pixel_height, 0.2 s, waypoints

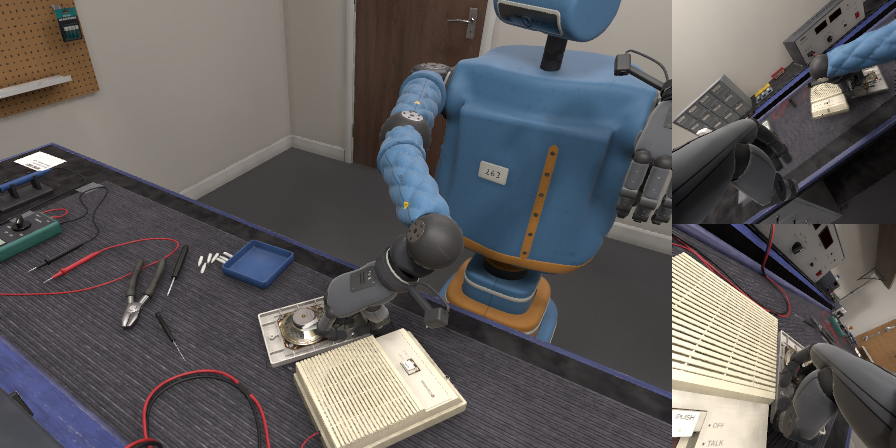R 23 534 498, 1 98 21, -100 1 2, 3, tips 17 32 107, 25 60 109, 6 44 75, -13 41 67. L 404 318 532, 0 100 0, 55 0 84, 22, tips 17 -27 124, 25 -66 125, 6 -66 125, -14 -67 121. Camera 548, 0 55 83, 100 0 0

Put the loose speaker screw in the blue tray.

R351332015500500500499t500500500i500499500m500500500r500500500 L632202230500500500499t500500500i500500500m500500500r500500500
